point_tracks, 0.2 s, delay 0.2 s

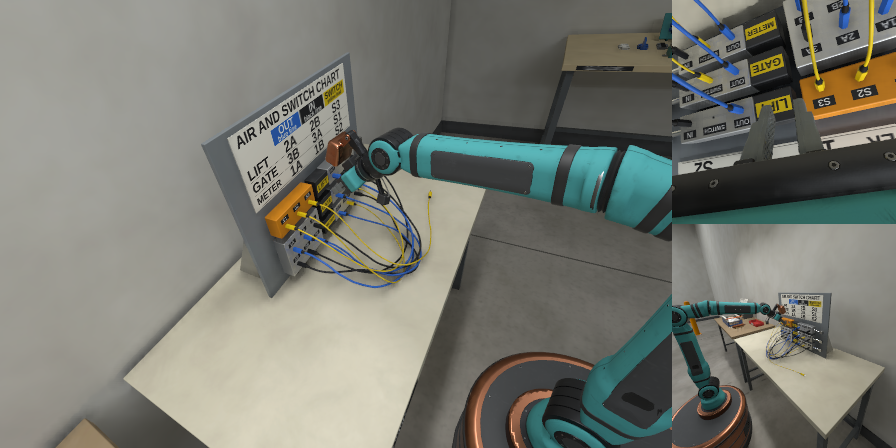R 11 -102 879, -50 24 83, -62 57 -54, 22. Camera 756, -13 -75 -65
0: (364.2, 169.0, 0.779)
1: (343.6, 181.9, 0.890)
2: (334.3, 189.7, 0.867)

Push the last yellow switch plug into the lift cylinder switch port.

0: (390.2, 163.9, 0.823)
1: (380.3, 171.9, 0.944)
2: (368.1, 176.6, 0.935)
